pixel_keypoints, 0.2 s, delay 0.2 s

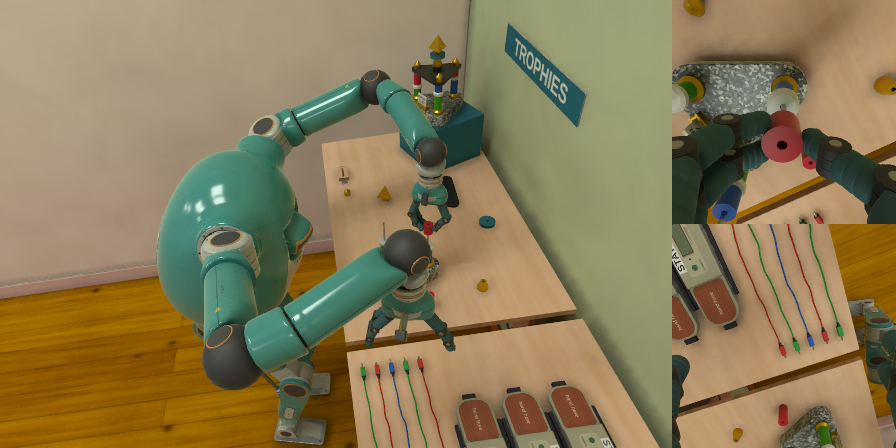R 136 215 864, 12 73 67, -97 -6 24, 126, tips 0 -75 146, 12 74 147, -12 74 147. L 250 3 1254, 11 74 67, 87 25 -42, 18, tips 0 19 145, 12 -17 146, -12 -16 146. Base. Camera 1056, -11 -74 -66

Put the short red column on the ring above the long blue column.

R571611500 L592451503595505506586502501t500493498i500505498m500505498
